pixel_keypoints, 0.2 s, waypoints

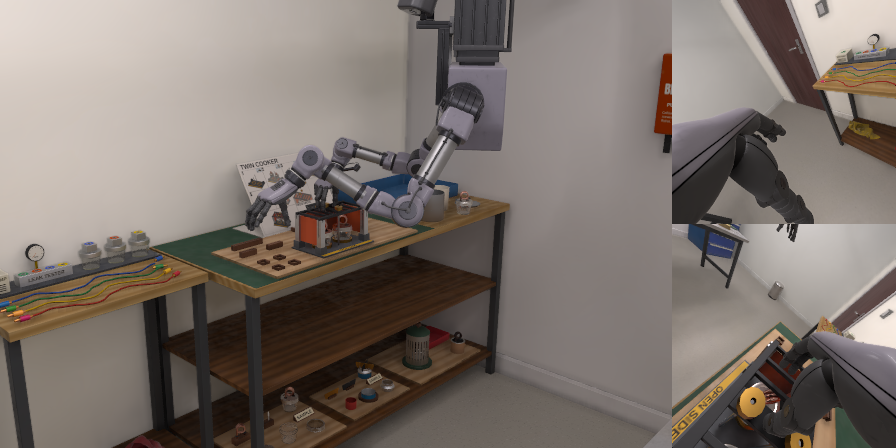R -30 -71 2801, -3 97 24, -60 17 -78, 65, tips 14 7 124, 24 87 126, 5 87 125, -11 40 66, -27 37 59. L -194 -2 2058, -11 94 32, 91 -3 42, 96, tips 15 12 123, 26 -105 124, 5 -106 125, -16 -106 122, -40 -102 103. Base. Camera 897, 0 -96 -28

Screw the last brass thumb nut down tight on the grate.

R499426499506469501492475498t500500500i500500500m500500500r500500499l500500500 L436438500t500500500 B500500500
